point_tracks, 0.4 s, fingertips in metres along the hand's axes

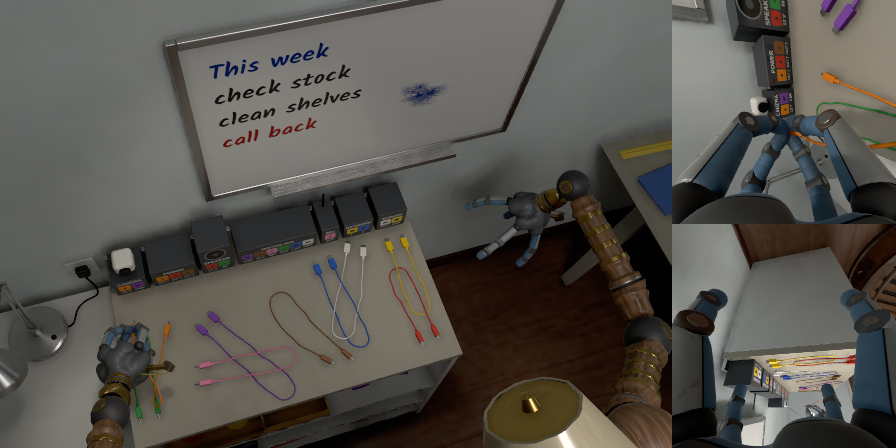R 461 28 1892, -53 45 72, -51 51 -70, 195, tips 0 -110 179, 109 0 179, 0 109 179, -109 0 179. L -516 270 1663, -10 -51 85, 72 56 42, 3, tips 0 17 177, 7 4 171, -3 -5 171, -17 -2 177. Base. Camera 1755, 4 -47 -88
0: (525.6, 213.7, 1.806)
1: (507.0, 214.3, 1.967)
2: (481.6, 252.9, 1.817)
3 thumb: (0.000, -0.110, 0.179)
4 index: (0.109, 0.000, 0.179)
5 middle: (0.000, 0.109, 0.179)
6 ring: (-0.109, 0.000, 0.179)
10: (123.0, 362.3, 1.561)
11: (135.3, 331.6, 1.668)
12: (127.7, 327.3, 1.658)
13 thumb: (0.000, 0.017, 0.177)
14 index: (0.007, 0.004, 0.171)
15 middle: (-0.003, -0.005, 0.171)
16 ring: (-0.017, -0.002, 0.177)
base: (0.000, 0.000, 0.000)

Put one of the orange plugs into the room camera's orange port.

0: (525.7, 213.7, 1.806)
1: (507.0, 214.4, 1.967)
2: (481.6, 252.9, 1.817)
10: (124.9, 338.2, 1.632)
11: (129.7, 315.4, 1.743)
12: (122.8, 312.3, 1.734)
13 thumb: (0.000, 0.000, 0.167)
14 index: (-0.009, 0.000, 0.161)
15 middle: (0.000, 0.009, 0.161)
16 ring: (0.010, 0.010, 0.157)
